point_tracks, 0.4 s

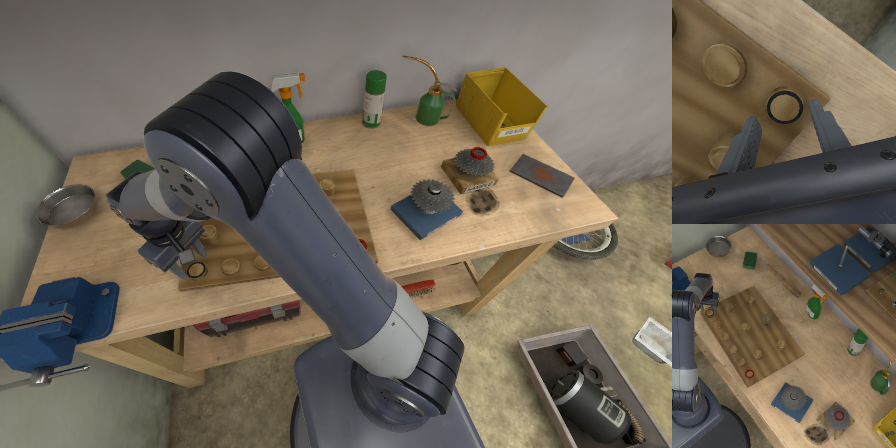R -323 87 679, -1 57 82, -47 72 -51, 51. Camera 668, 0 -57 -82
0: (166.8, 232.7, 0.581)
1: (201.7, 249.9, 0.698)
2: (178.8, 275.0, 0.661)

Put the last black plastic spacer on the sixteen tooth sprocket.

0: (171.5, 238.9, 0.600)
1: (204.8, 254.7, 0.716)
2: (182.7, 279.4, 0.680)
